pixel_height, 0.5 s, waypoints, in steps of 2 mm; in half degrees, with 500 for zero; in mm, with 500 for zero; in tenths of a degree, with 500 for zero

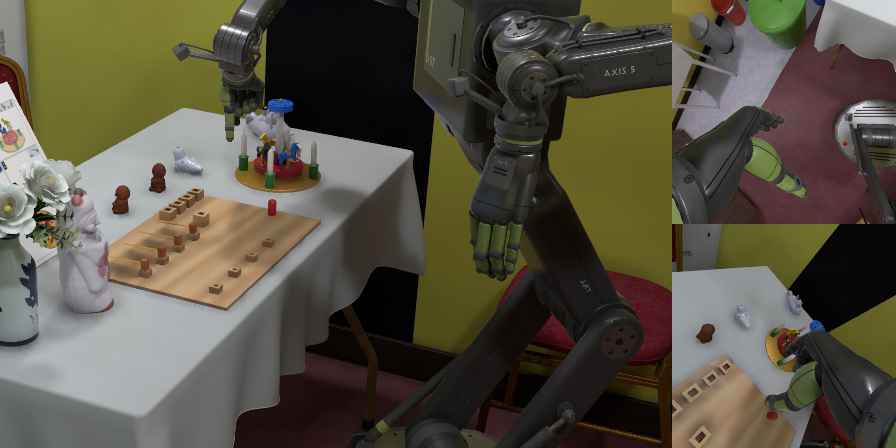R -159 725 2067, 0 100 2, 8 -2 100, 48, tips 15 4 125, 15 90 126, 7 43 74, -10 40 66, -22 39 60. L 263 606 1357, 38 83 42, 55 -56 62, 96, tips 15 12 123, 21 -106 124, 4 -106 125, -13 -107 122, -28 -104 102. Base. Camera 1635, 2 41 91, 100 -6 0

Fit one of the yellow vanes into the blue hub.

R191186424499530501499t500500500i500500500m500500500r500500500l500500500 L506233514 B500500500
